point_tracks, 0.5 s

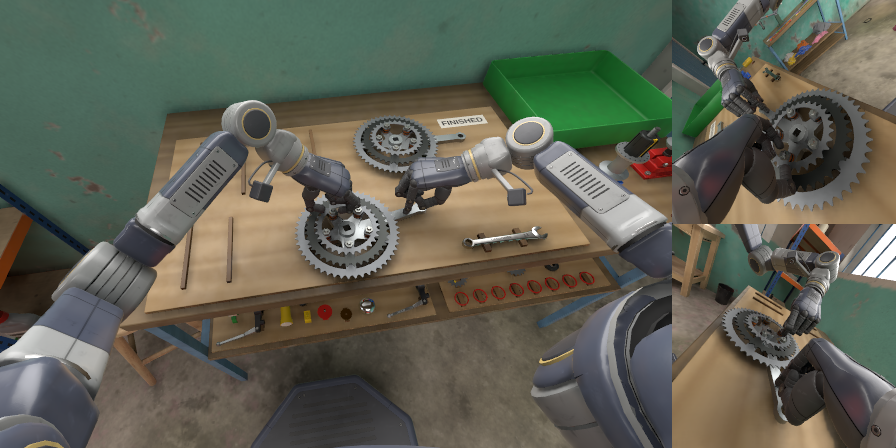R 146 -31 632, -34 58 74, -94 -25 -23, 0, tips 21 43 81, 18 46 124, 6 44 74, -10 40 66, -23 39 60. L -7 -23 621, 7 56 83, -100 -1 8, 13, tips 14 -26 106, 17 -65 108, 7 -43 74, -10 -40 65, -22 -39 58. Base. Camera 537, 0 -56 -83
0: (440.6, 166.0, 0.543)
1: (410.2, 209.0, 0.635)
2: (401.6, 206.4, 0.630)
3: (0.021, 0.043, 0.081)
4: (0.018, 0.046, 0.124)
5: (0.006, 0.044, 0.074)
6: (-0.010, 0.040, 0.066)
7: (-0.023, 0.039, 0.060)
10: (326.5, 170.2, 0.522)
11: (323.5, 211.8, 0.622)
12: (340.0, 211.9, 0.620)
13: (0.014, -0.026, 0.106)
14: (0.017, -0.065, 0.108)
15: (0.007, -0.043, 0.074)
16: (-0.010, -0.040, 0.065)
17: (-0.022, -0.039, 0.058)
base: (0.000, 0.000, 0.000)

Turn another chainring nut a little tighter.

0: (437.2, 169.5, 0.552)
1: (408.0, 211.5, 0.644)
2: (399.5, 209.0, 0.639)
3: (0.021, 0.044, 0.081)
4: (0.014, 0.062, 0.128)
5: (0.006, 0.044, 0.075)
7: (-0.022, 0.039, 0.060)
10: (328.2, 161.7, 0.507)
11: (325.8, 206.7, 0.606)
12: (341.2, 204.2, 0.607)
13: (0.017, -0.028, 0.107)
14: (0.017, -0.066, 0.108)
16: (-0.010, -0.040, 0.066)
17: (-0.021, -0.039, 0.060)
